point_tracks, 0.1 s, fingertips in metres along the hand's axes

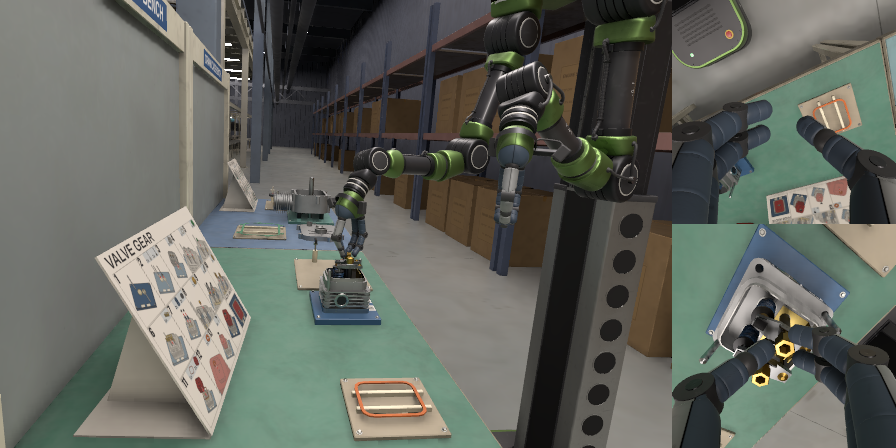R 31 68 1133, -6 98 19, 68 -10 72, 12, tips 0 -16 145, 12 12 147, -12 14 146. L 295 -13 770, -6 98 19, -39 15 -91, 20, tips 0 19 145, 12 -18 146, -12 -18 147. Base. Camera 437, 6 -98 -19
0: (349.9, 203.3, 1.111)
1: (342.7, 250.5, 1.122)
2: (351.1, 248.7, 1.145)
3 thumb: (0.000, -0.016, 0.145)
4 index: (0.012, 0.012, 0.147)
5 middle: (-0.012, 0.014, 0.146)
10: (514.2, 145.5, 0.747)
11: (504.1, 216.9, 0.751)
12: (504.9, 213.7, 0.788)
13 thumb: (0.000, 0.019, 0.145)
14 index: (0.012, -0.018, 0.146)
15 middle: (-0.012, -0.018, 0.147)
base: (0.000, 0.000, 0.000)

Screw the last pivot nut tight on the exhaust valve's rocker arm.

0: (349.8, 203.4, 1.110)
1: (342.2, 250.7, 1.120)
2: (351.4, 248.7, 1.146)
3 thumb: (0.000, -0.018, 0.145)
4 index: (0.012, 0.016, 0.147)
5 middle: (-0.012, 0.016, 0.146)
10: (514.1, 145.5, 0.747)
11: (504.0, 216.9, 0.751)
12: (504.8, 213.8, 0.788)
13 thumb: (0.000, 0.019, 0.146)
